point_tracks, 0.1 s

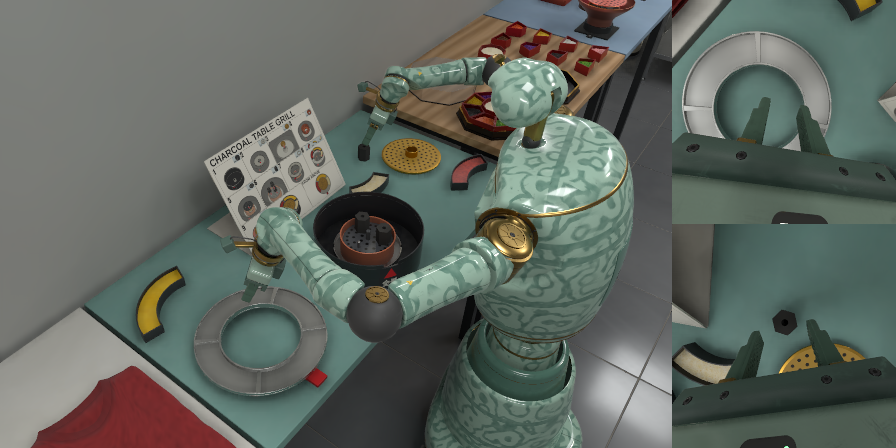R 102 -272 1859, -34 62 70, 28 -65 71, 55. L -188 142 1322, -38 65 65, 11 -67 73, 34. Base. Camera 1130, 0 -74 -67
0: (383.7, 104.5, 1.775)
1: (365.1, 141.0, 1.832)
2: (370.9, 127.8, 1.886)
10: (265.4, 253.9, 1.243)
11: (251.3, 278.9, 1.341)
12: (246.0, 297.5, 1.302)
base: (0.000, 0.000, 0.000)

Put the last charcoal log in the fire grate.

0: (383.1, 105.2, 1.776)
1: (364.6, 141.7, 1.834)
2: (370.4, 128.4, 1.887)
